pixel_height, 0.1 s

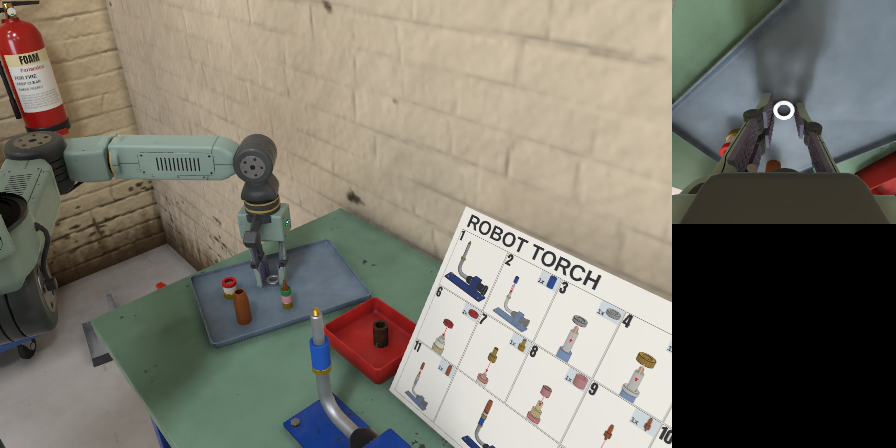R -166 649 912, 0 100 0, 98 0 -21, 26. Base. Camera 673, -3 51 86, 100 7 0

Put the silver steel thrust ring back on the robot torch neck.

R271270032500498500491 B500500500
